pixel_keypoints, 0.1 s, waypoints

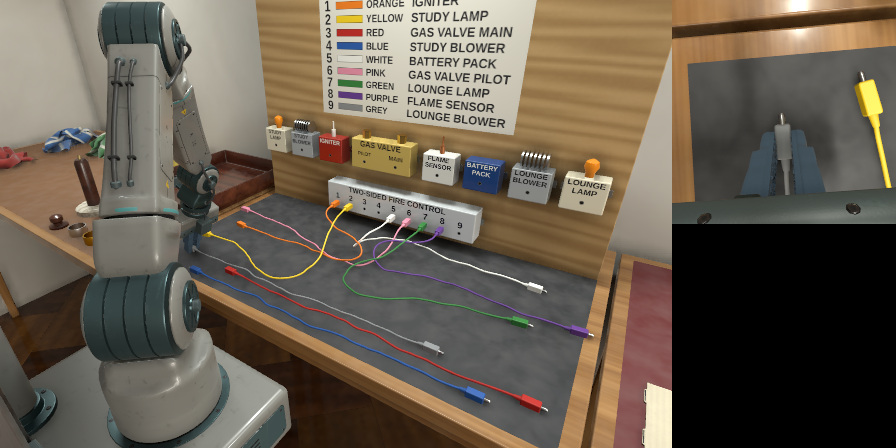R -367 55 1041, -28 74 62, 57 -39 72, 12. Base. Camera 528, -3 -89 -46

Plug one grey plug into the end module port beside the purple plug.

R367461482361519488367514480 B500500499
